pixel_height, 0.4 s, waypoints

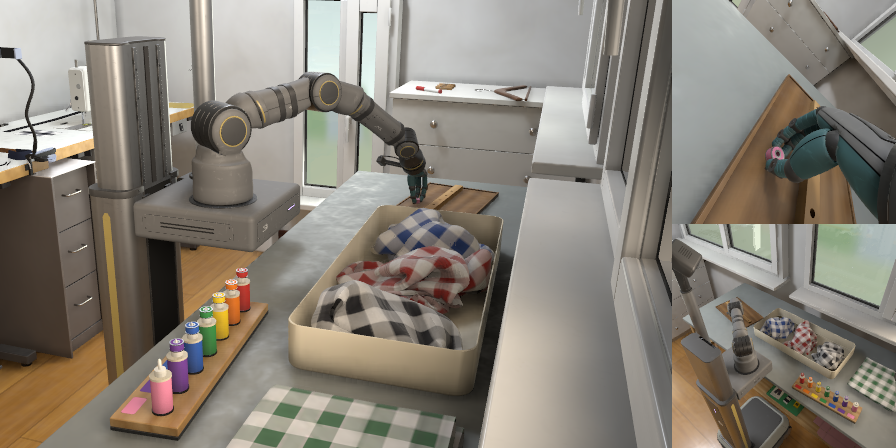R 241 559 1882, 2 100 5, 55 -5 84, 13, tips 13 26 105, 20 52 105, 5 51 105. Base. Camera 580, 1 32 95, 100 -2 0

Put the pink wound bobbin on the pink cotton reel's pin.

R418168112500503500487t501509498i499496499m500496498 B500500500
